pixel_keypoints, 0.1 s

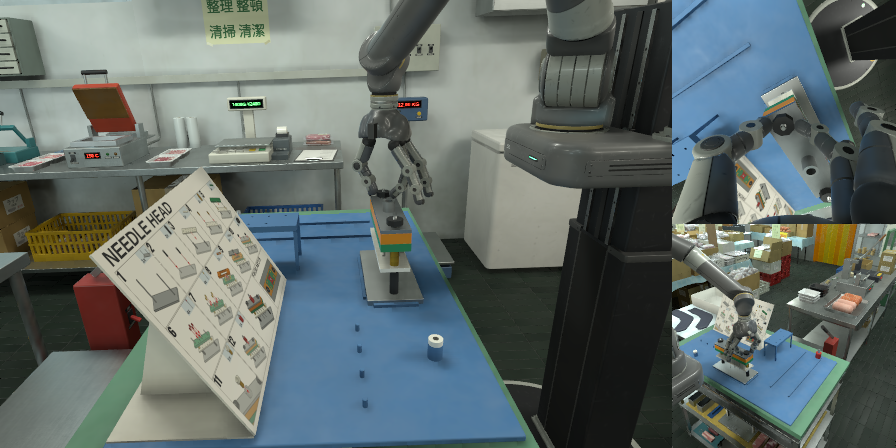R 109 -83 972, 4 93 36, 86 15 -49, 30, tips 0 -28 176, 30 95 176, 0 25 178, -30 96 176. Base. Camera 458, -3 -94 -35

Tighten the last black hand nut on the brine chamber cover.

R547364500538442498555445501t500500500i500500500m500500500r500500500 B500500500
